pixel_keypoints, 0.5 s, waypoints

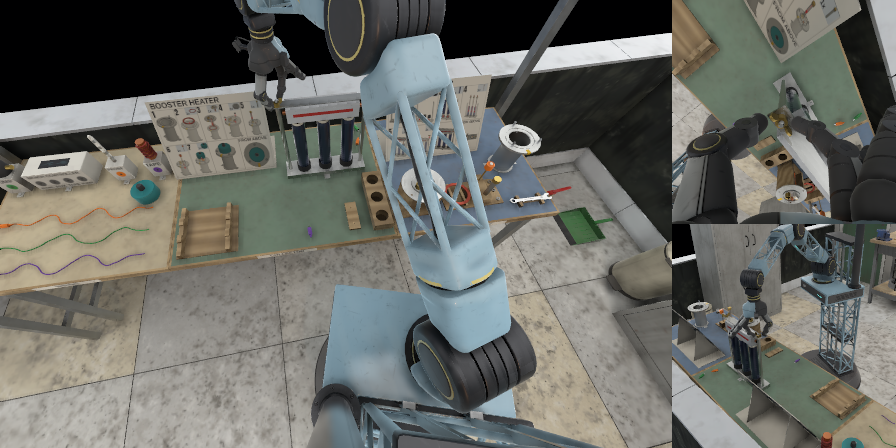R -191 -400 868, -1 47 88, 44 -79 43, 30, tips 0 -34 176, 30 125 157, 0 20 178, -30 120 161. Camera 1687, 0 -47 -88

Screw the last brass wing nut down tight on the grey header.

R431254498437313508441309490t500518496i500495504m500478492r500499500
